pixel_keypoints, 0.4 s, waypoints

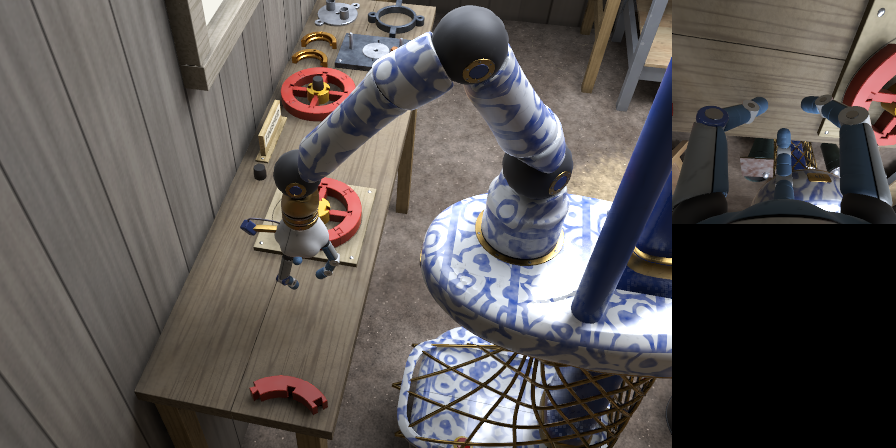R -58 86 1234, 0 65 76, 57 -63 53, 43, tips 0 -29 146, 27 15 146, -25 14 146. Base. Camera 1047, -2 -67 -74

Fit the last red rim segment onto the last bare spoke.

R442590430443677429452630437t500500500i500499500m499501501 B500500500
